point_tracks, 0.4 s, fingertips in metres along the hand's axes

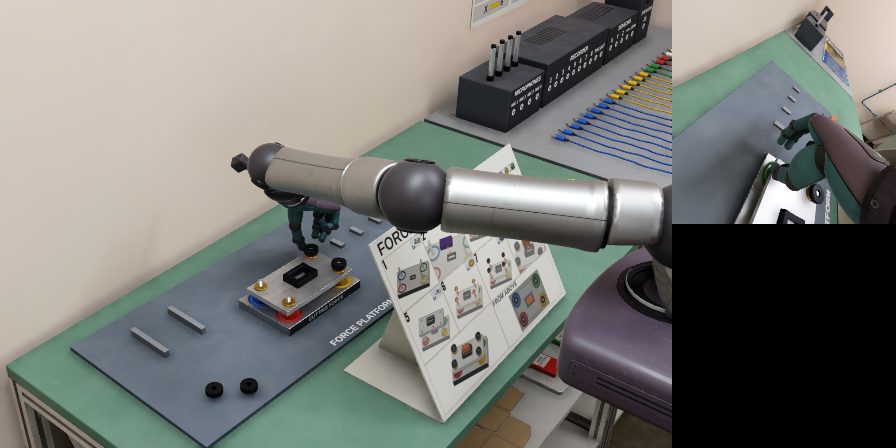R -49 29 1613, -1 85 53, 63 -41 66, 30, tips 17 27 124, 24 73 125, 7 72 125, -10 40 66, -21 39 59. Base. Camera 951, 1 -85 -53
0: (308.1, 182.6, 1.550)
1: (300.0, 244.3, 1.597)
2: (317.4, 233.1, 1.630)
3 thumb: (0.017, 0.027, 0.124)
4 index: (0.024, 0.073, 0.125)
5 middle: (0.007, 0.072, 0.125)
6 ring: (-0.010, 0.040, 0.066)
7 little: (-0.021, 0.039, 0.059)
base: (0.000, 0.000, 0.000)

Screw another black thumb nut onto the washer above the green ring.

0: (310.3, 189.2, 1.528)
1: (306.8, 252.8, 1.572)
2: (314.8, 238.6, 1.612)
3 thumb: (0.011, 0.027, 0.123)
